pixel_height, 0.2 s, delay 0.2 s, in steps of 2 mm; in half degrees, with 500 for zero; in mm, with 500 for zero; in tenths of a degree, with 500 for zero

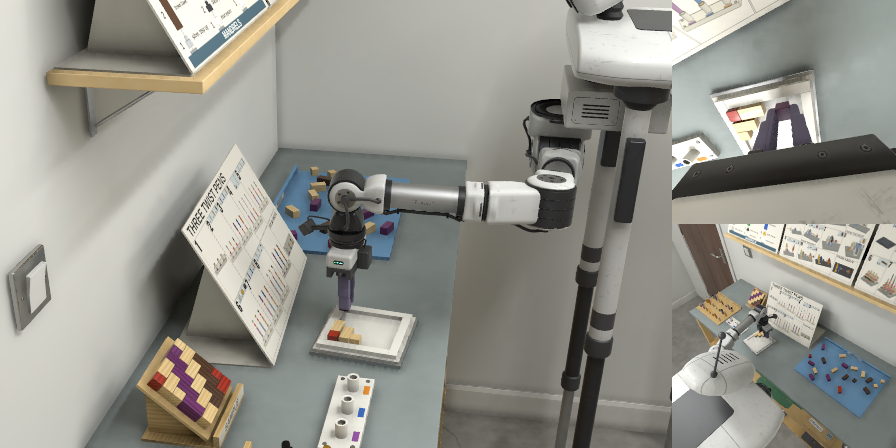R 27 860 1486, 1 100 0, 27 0 96, 18. Base. Camera 1780, 0 43 90, 100 -1 0

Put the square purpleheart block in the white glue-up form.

R345302456500500500482
